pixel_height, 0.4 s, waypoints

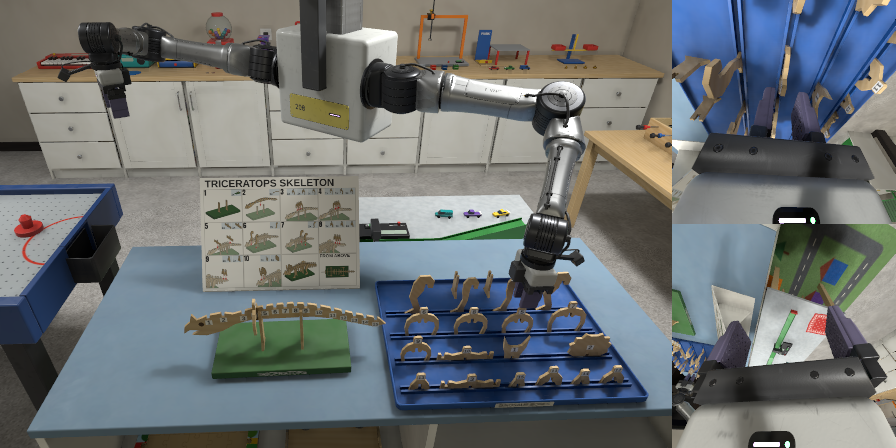R -580 394 1197, 0 100 0, -53 0 85, 94. L 430 691 786, 0 100 1, 4 1 -100, 24. Base. Camera 813, 0 53 84, 100 0 0

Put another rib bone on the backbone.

R116106420 L522307088500500500500 B500500500
